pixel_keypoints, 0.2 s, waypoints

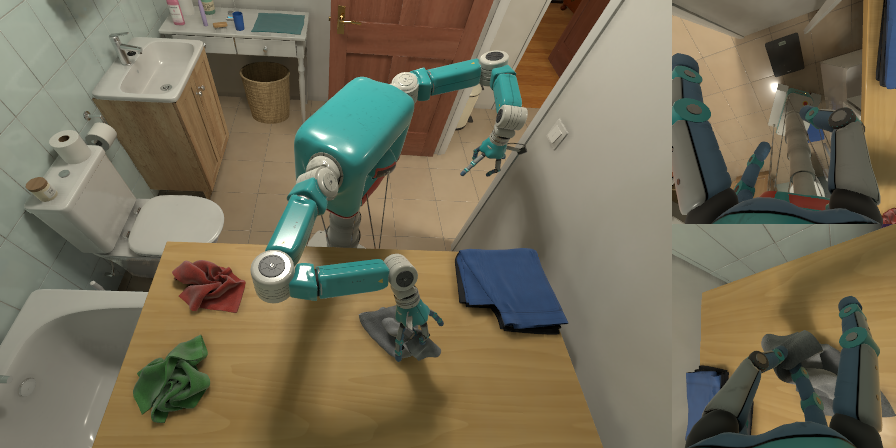R 218 298 839, 33 87 37, -49 -18 85, 2, tips 0 -4 124, 77 0 122, 0 12 126, -75 0 122. L 523 -202 1163, -4 57 82, 47 74 -49, 50, tips 0 32 123, 96 0 108, 0 -32 123, -96 0 108. Base. Camera 1881, 4 -57 -82

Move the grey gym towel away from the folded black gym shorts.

R572631512586686514582682506t500526481i500500500m500463471r500500500 L659376500t500500500i500500500m500500500r500500500 B500500500
